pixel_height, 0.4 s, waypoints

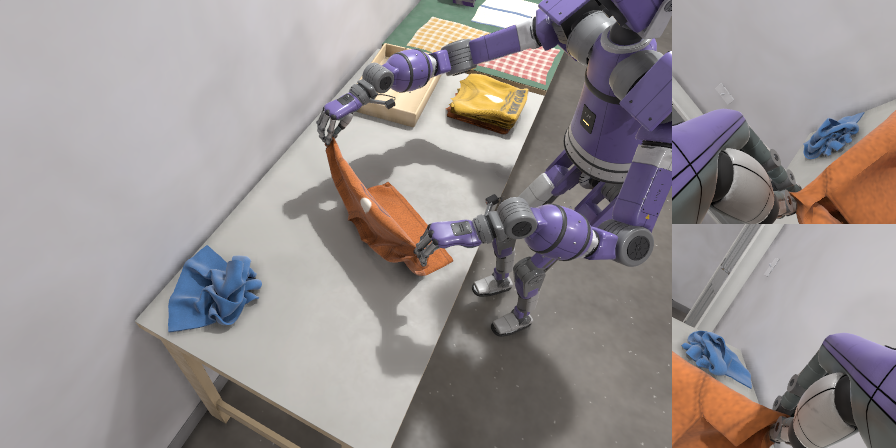R -26 897 1031, -39 88 -28, -71 -48 -52, 0, tips 14 42 124, 22 51 126, 5 51 125, -12 47 122. L 197 898 635, -48 88 -5, 87 48 10, 0, tips 14 -44 123, 23 -54 127, 5 -44 123, -13 -47 122. Base. Camera 1091, 0 78 63, 100 0 0

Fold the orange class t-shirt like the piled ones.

R328137197500500500500t507544472i496472484m500486492r500501500 L422251196500500500500t507460474i495533483m500508495r500499500 B497499500
